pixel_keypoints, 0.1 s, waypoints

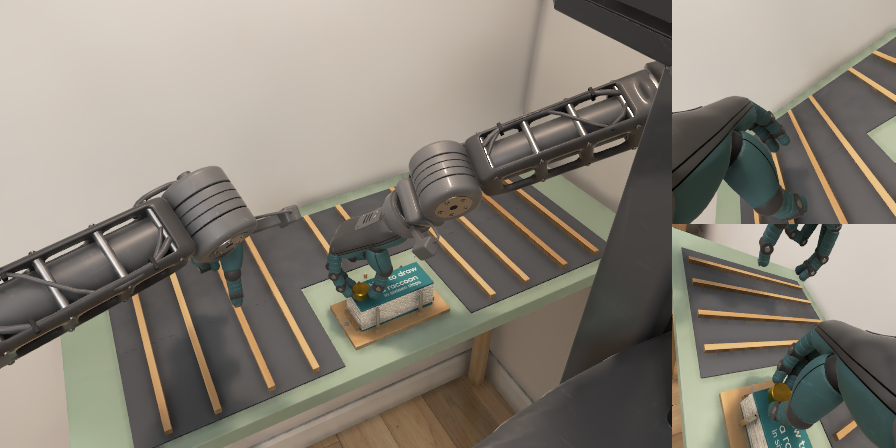R 34 91 795, 6 77 64, -94 -17 29, 19, tips 15 28 124, 24 62 125, 7 63 126, -10 43 56. L -145 73 747, 5 76 65, 42 58 -70, 61, tips 15 -9 124, 24 -85 125, 6 -85 125, -10 -40 66. Base. Camera 1469, -6 -77 -63

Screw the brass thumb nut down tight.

R520498500529602498517588502t503510498i499496499m499492497r500499502 L375477500402612498383551502t500500500i500500499m500500500r500500500 B500500500
